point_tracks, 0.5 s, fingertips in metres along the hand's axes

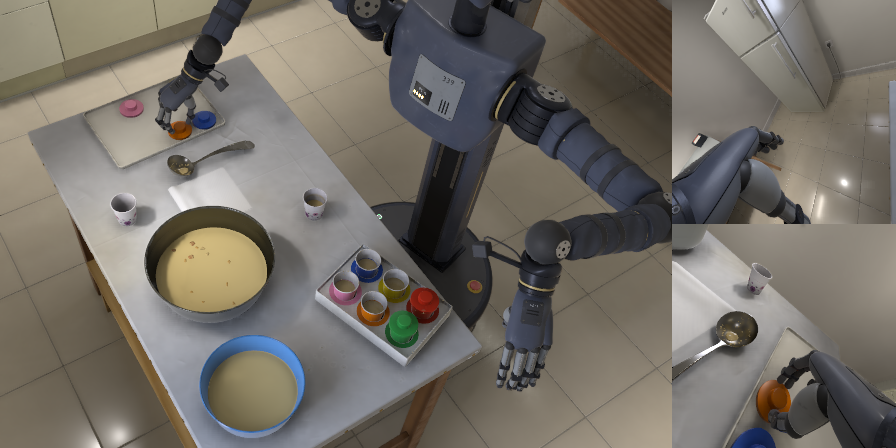R -409 -262 2005, -8 59 80, -82 42 -39, 37, tips 15 21 125, 23 73 126, 7 73 125, -10 40 66, -21 39 59. L 296 224 1339, -7 59 80, 17 -79 59, 96, tips 15 12 123, 21 -106 124, 4 -106 125, -13 -107 122, -28 -104 102. Base. Camera 1522, 8 -59 -80
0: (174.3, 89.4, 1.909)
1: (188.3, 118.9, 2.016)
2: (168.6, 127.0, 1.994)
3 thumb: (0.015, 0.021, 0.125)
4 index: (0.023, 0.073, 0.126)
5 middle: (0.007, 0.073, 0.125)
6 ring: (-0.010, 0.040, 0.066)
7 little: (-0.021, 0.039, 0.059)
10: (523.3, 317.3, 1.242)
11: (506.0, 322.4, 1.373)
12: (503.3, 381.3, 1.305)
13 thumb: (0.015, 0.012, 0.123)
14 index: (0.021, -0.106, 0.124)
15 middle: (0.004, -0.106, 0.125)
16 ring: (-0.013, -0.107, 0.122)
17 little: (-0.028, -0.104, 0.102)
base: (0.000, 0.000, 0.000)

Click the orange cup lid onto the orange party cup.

0: (174.5, 91.5, 1.915)
1: (183.8, 122.7, 2.017)
2: (173.5, 126.9, 2.006)
3 thumb: (0.015, 0.030, 0.125)
4 index: (0.023, 0.063, 0.126)
5 middle: (0.006, 0.065, 0.125)
6 ring: (-0.010, 0.041, 0.066)
10: (523.4, 317.5, 1.242)
11: (506.1, 322.5, 1.373)
12: (503.4, 381.4, 1.304)
